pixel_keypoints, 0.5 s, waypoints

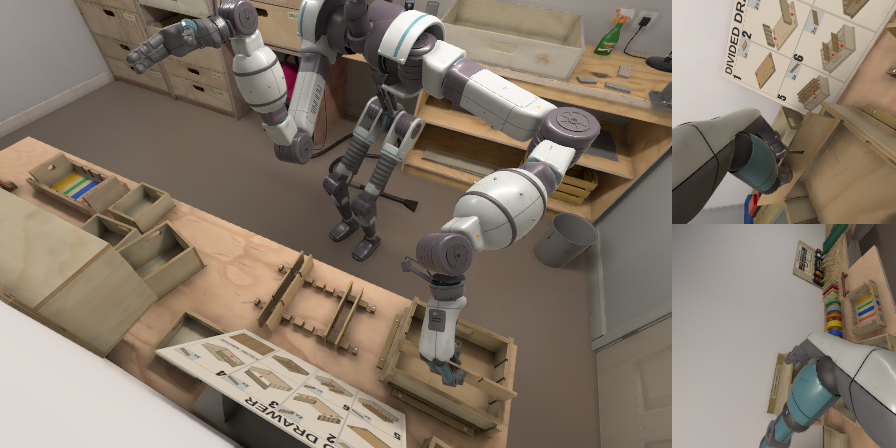R -385 -382 703, -3 72 -69, -96 18 23, 119, tips 21 -14 152, 30 130 154, 6 130 155. L 249 301 674, 49 74 46, 48 -67 57, 1, tips 21 -47 153, 30 -68 154, 6 -68 154. Base. Camera 849, 3 -64 -77

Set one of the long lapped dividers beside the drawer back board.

R346217500t500500500 L595661507615705502614714508t502484494i499510496m500505498 B500500500
